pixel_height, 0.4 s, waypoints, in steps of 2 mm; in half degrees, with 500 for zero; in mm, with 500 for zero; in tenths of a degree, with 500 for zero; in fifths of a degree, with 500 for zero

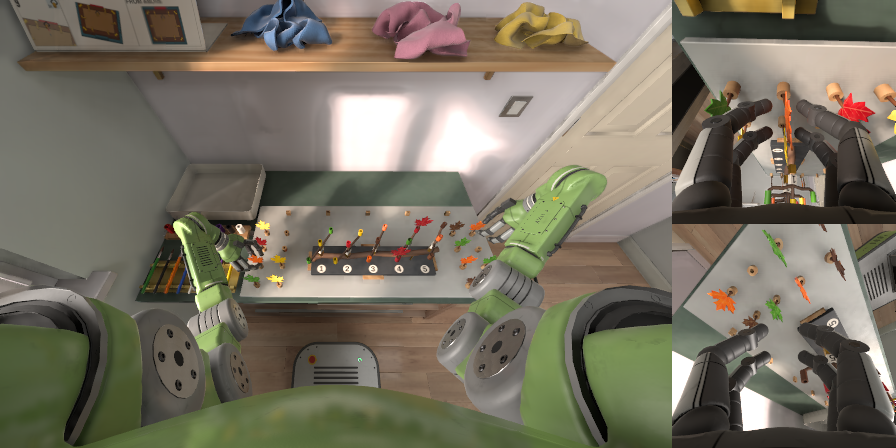R 503 629 384, -17 98 13, -59 0 -81, 34, tips 19 -25 146, 18 25 147, -18 25 146, -18 -25 146. L -300 774 340, 45 89 0, 1 -1 100, 26, tips 19 21 146, 18 -21 146, -18 -21 146, -18 21 146. Base. Head 0 57. Camera 1654, 0 84 54, 100 0 0

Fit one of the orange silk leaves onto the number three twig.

R488229512500500500501t500500500i500500500m500500500r500500500 L255259440500500500490t500494500i500506500m500505500r500495500 B500500500 E500500
